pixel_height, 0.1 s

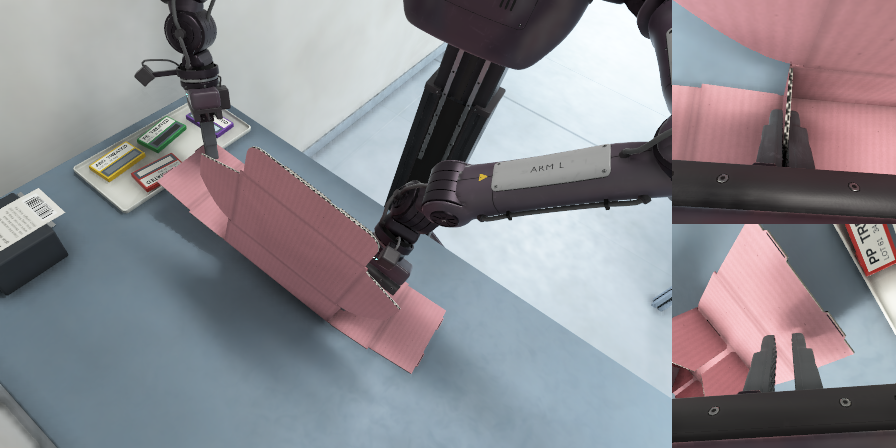R -150 625 620, 14 91 -39, -32 41 86, 14. L 107 697 365, -45 81 -38, -82 -20 53, 2. Base. Camera 732, 11 79 60, 99 -13 0

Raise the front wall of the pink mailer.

R190146102488474519500 L342299033498500502498 B500500500
